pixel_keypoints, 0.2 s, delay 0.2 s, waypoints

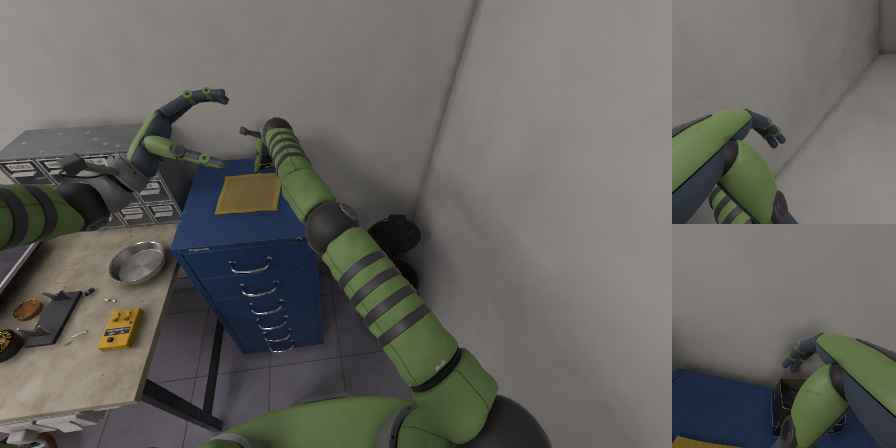R -272 -240 978, -43 46 78, -3 -87 49, 118, tips 15 -28 141, 23 110 144, 6 111 144. L -199 -162 480, 99 -13 7, 15 94 -31, 118, tips 15 27 141, 23 -110 144, 6 -110 144. Camera 1449, 0 -68 -73

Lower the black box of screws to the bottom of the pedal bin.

R433370514422427513427383511t500501500i500500500m500500500 L312369500385412501383310500
